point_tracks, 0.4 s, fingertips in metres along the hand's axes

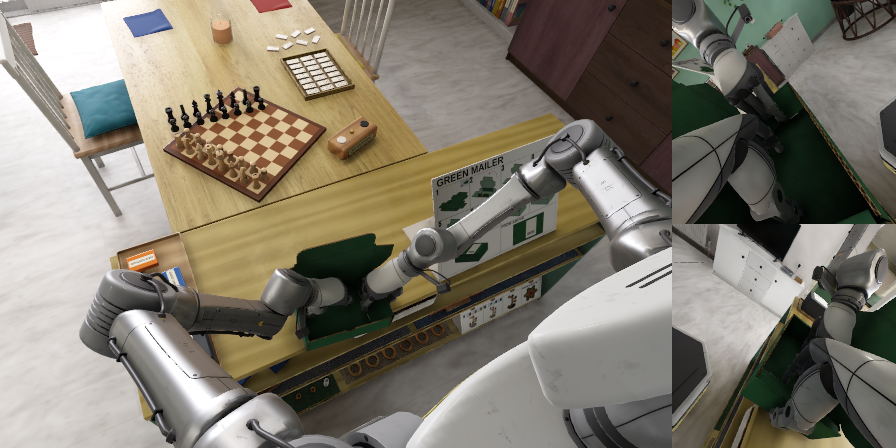R 105 201 1084, -6 57 82, -95 22 -23, 22, tips 14 25 134, 16 80 135, 7 47 80, -11 44 71. L -17 215 1087, -9 49 87, -91 31 -27, 51, tips 11 -4 134, 16 -96 135, 7 -47 79, -11 -44 71. Base. Camera 1779, 6 -57 -82
0: (384.2, 281.1, 0.986)
1: (384.7, 301.1, 1.089)
2: (369.0, 305.6, 1.079)
3 thumb: (0.014, 0.025, 0.134)
4 index: (0.016, 0.080, 0.135)
5 middle: (0.007, 0.047, 0.080)
6 ring: (-0.011, 0.044, 0.071)
10: (332.3, 291.9, 0.983)
11: (315.2, 313.8, 1.077)
12: (341.1, 303.6, 1.096)
13 thumb: (0.011, -0.004, 0.134)
14 index: (0.016, -0.096, 0.135)
15 middle: (0.007, -0.047, 0.079)
16 ring: (-0.011, -0.044, 0.071)
base: (0.000, 0.000, 0.000)

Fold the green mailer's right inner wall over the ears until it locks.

0: (385.3, 280.6, 0.989)
1: (382.2, 301.6, 1.090)
2: (373.7, 304.1, 1.085)
3 thumb: (0.015, 0.032, 0.133)
4 index: (0.017, 0.071, 0.134)
5 middle: (0.007, 0.047, 0.077)
6 ring: (-0.011, 0.044, 0.068)
10: (329.9, 294.8, 0.992)
11: (314.8, 316.0, 1.088)
12: (339.8, 305.8, 1.105)
13 thumb: (0.011, -0.007, 0.134)
